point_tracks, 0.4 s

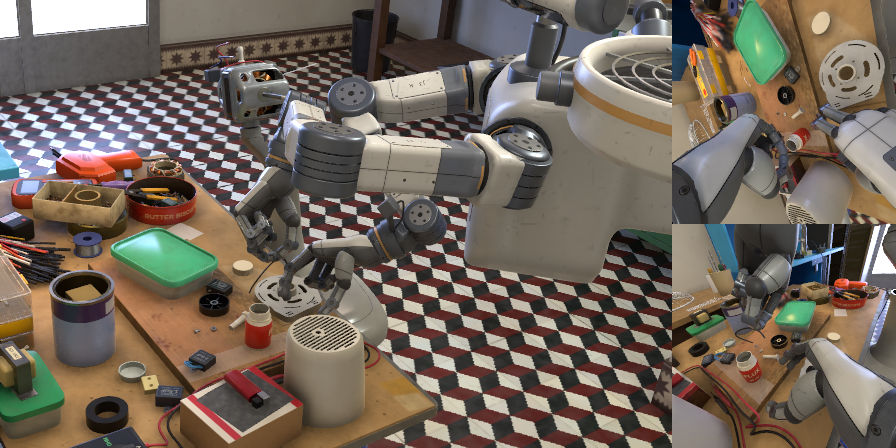R -48 119 1391, -50 85 -17, -80 -37 47, 59, tips 15 10 124, 24 83 125, 6 83 125, -10 40 66, -21 39 59. L -86 57 1335, 25 95 -20, 87 -31 -38, 0, tips 18 -40 107, 20 -51 108, 6 -45 63, -10 -43 56, -22 -42 51. Camera 826, 9 -88 -47
0: (342.5, 233.6, 1.412)
1: (324.5, 310.4, 1.373)
2: (284.4, 289.4, 1.409)
3: (0.015, 0.010, 0.124)
4: (0.024, 0.083, 0.125)
5: (0.006, 0.083, 0.125)
6: (-0.010, 0.040, 0.066)
7: (-0.021, 0.039, 0.059)
10: (258.4, 185.6, 1.360)
11: (282.8, 259.5, 1.331)
12: (271.4, 263.4, 1.339)
13: (0.018, -0.040, 0.107)
14: (0.020, -0.051, 0.108)
15: (0.006, -0.045, 0.063)
16: (-0.010, -0.043, 0.056)
17: (-0.022, -0.042, 0.051)

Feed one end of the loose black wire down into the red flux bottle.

0: (342.6, 233.6, 1.412)
1: (324.5, 310.4, 1.373)
2: (284.5, 289.4, 1.409)
7: (-0.021, 0.040, 0.059)
10: (266.0, 192.3, 1.347)
11: (290.9, 267.0, 1.319)
12: (279.4, 270.9, 1.326)
13: (0.018, -0.045, 0.104)
14: (0.021, -0.046, 0.105)
17: (-0.021, -0.041, 0.051)
